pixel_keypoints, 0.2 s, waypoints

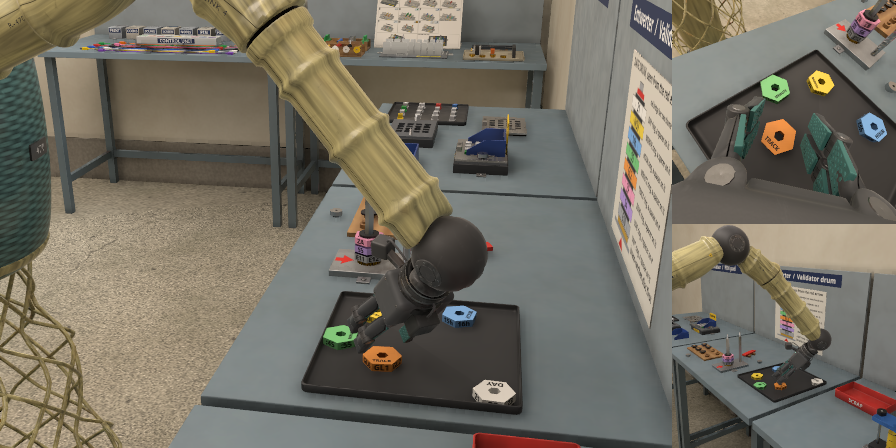R 65 145 1100, -28 48 83, 91 -15 40, 59. Base. Camera 591, -1 -93 -36

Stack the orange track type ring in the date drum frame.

R576605506 B500500500
